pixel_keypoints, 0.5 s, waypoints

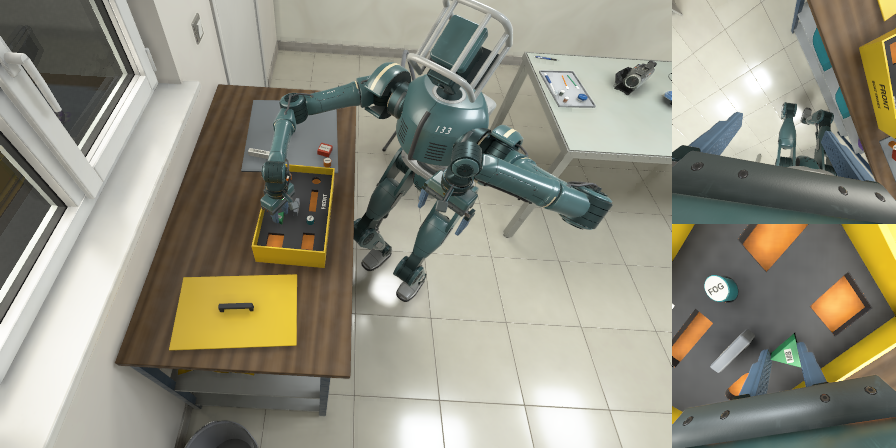R -186 -30 1261, -4 57 82, -57 66 -49, 36. L 273 -20 986, -4 57 82, -71 -60 38, 110. Base. Camera 1107, 4 -57 -82

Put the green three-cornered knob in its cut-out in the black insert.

R441452502450476505437496498 L616443500 B500500500
